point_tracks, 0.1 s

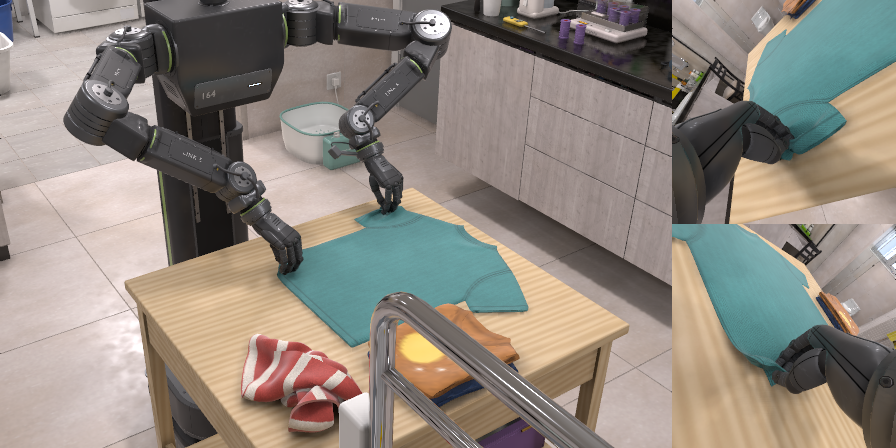R -100 82 1742, 4 87 49, 90 18 -39, 5, tips 13 32 103, 17 49 105, 4 50 105, -11 46 103, -23 47 92. L 106 -37 1944, 0 87 50, -71 -35 61, 0, tips 13 -46 98, 19 -49 106, 3 -50 105, -10 -42 102, -23 -44 92. Base. Camera 1776, -1 -87 -50
0: (281.9, 211.6, 1.684)
1: (280.6, 262.2, 1.747)
2: (291.3, 264.6, 1.738)
3: (0.013, 0.032, 0.103)
4: (0.017, 0.049, 0.105)
5: (0.004, 0.050, 0.105)
6: (-0.011, 0.046, 0.103)
7: (-0.023, 0.047, 0.092)
10: (383.0, 158.8, 1.884)
11: (378.4, 205.0, 1.950)
12: (384.9, 208.0, 1.938)
13: (0.013, -0.046, 0.098)
14: (0.019, -0.049, 0.106)
15: (0.003, -0.050, 0.105)
16: (-0.010, -0.042, 0.102)
17: (-0.023, -0.044, 0.092)
base: (0.000, 0.000, 0.000)

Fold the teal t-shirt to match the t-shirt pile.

0: (282.5, 212.5, 1.684)
1: (282.0, 263.3, 1.747)
2: (290.6, 265.2, 1.739)
3: (0.014, 0.047, 0.098)
4: (0.017, 0.042, 0.103)
5: (0.004, 0.046, 0.104)
6: (-0.011, 0.045, 0.102)
10: (383.1, 159.1, 1.884)
11: (378.5, 205.3, 1.950)
12: (385.0, 208.3, 1.938)
13: (0.019, -0.070, 0.080)
14: (0.015, -0.023, 0.092)
15: (0.004, -0.037, 0.099)
16: (-0.010, -0.043, 0.102)
